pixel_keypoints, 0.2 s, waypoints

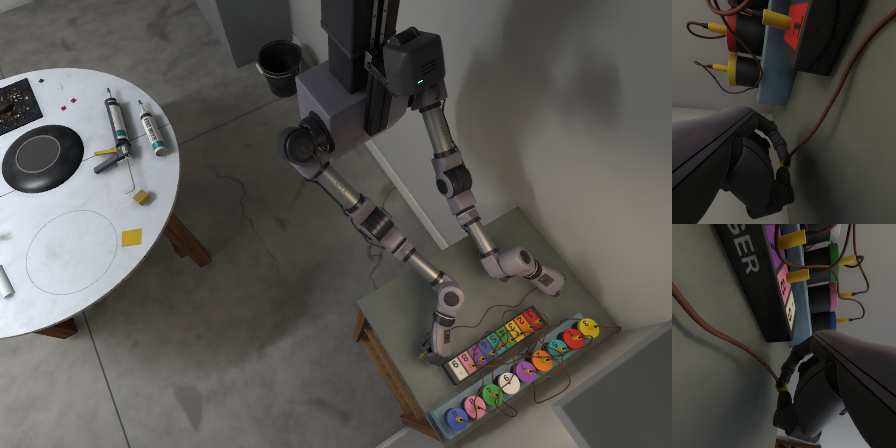R 273 411 1280, -60 58 55, 37 81 -45, 0, tips 14 35 108, 22 56 109, 5 43 68, -11 40 61, -27 38 55. L 719 191 1369, 60 -3 80, -58 -70 41, 0, tips 14 -36 108, 22 -56 109, 5 -43 68, -11 -40 61, -27 -38 55. Base. Camera 1367, -1 -38 -92

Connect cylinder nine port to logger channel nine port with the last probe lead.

R617668472588685482591695482t502506497i500494497m500500498r500501498l500501498 L709586471709578477715585477t503493497i499507496m500500498r500499498l500499498
